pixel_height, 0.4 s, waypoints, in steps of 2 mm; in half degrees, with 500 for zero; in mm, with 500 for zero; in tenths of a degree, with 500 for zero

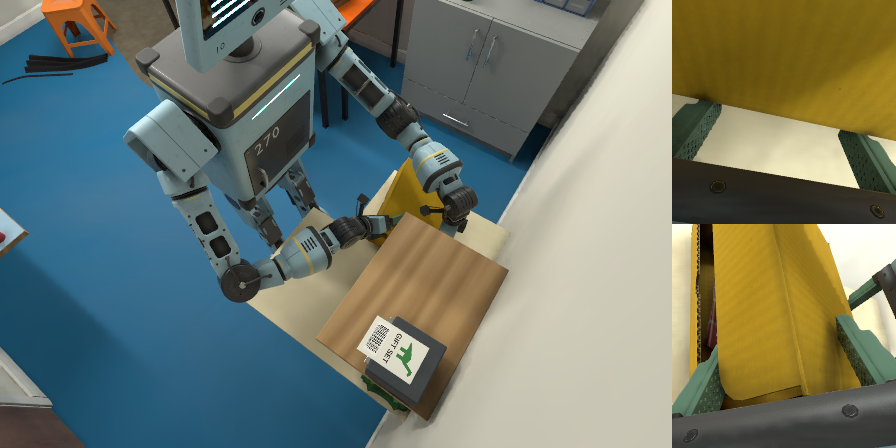R 138 1056 572, 71 50 50, 69 -63 -34, 82. L 312 1118 535, 0 100 -2, 43 2 90, 96. Base. Camera 1936, -3 89 46, 100 3 0

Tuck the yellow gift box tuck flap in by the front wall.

R391217439496501494492 L442235408500500501500 B500500500
